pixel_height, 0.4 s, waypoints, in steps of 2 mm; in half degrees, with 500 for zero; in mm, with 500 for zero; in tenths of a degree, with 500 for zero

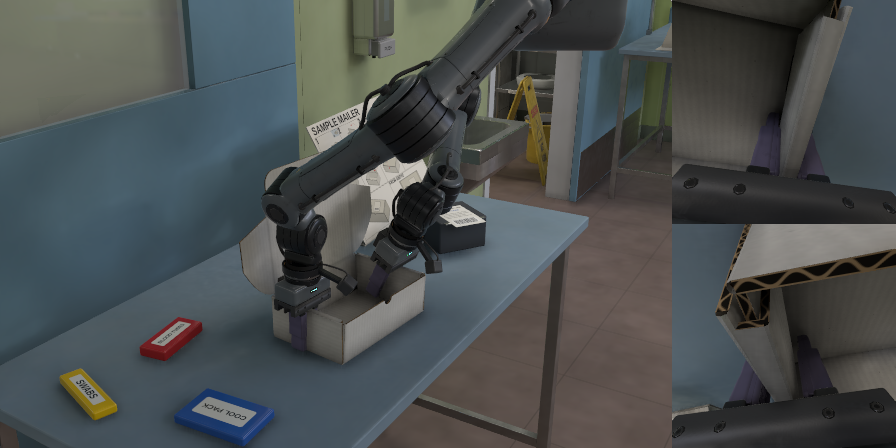R 73 699 1425, -34 90 26, -62 -1 -78, 30. L -72 708 1229, -2 100 2, -64 0 -77, 13. Base. Camera 1574, -1 37 93, 100 2 0

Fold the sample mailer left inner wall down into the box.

R380286435502500501500 L301336434521500525498 B500500500
